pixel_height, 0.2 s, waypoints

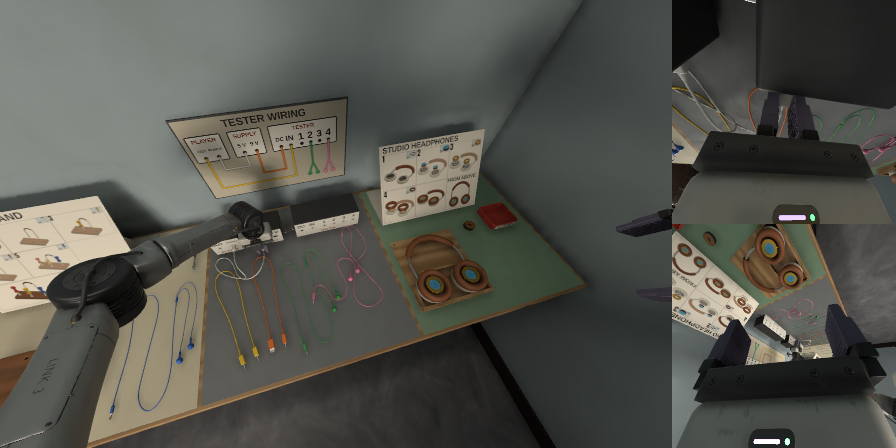R 480 315 156, -16 96 23, -20 20 -96, 94. L -258 685 391, 0 100 0, 96 0 27, 15. Base. Head 0 54. Camera 736, 0 81 58, 100 0 0

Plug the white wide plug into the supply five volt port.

L261245051500500500485 B500500500
